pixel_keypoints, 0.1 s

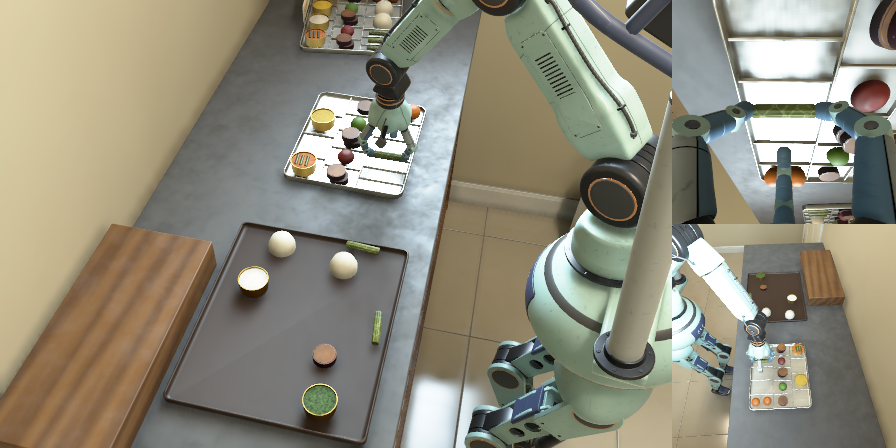R 120 -173 1564, 6 55 83, -71 -56 43, 66, tips 0 -43 146, 36 22 146, -32 19 146. Base. Camera 1067, -1 -68 -73

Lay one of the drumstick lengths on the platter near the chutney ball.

R552337508563404510541380506t500505499i496494499m500500500 B500500500
